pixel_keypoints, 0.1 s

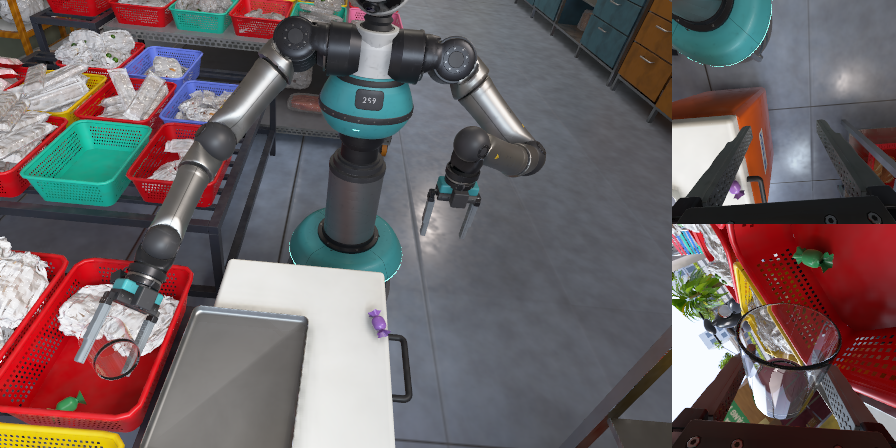R -392 235 750, -25 87 -43, 56 49 67, 73. L 247 17 1016, -9 77 63, 100 9 3, 80. Camera 831, 9 -77 -63

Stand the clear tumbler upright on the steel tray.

R302598490254688484288705494 L619446500
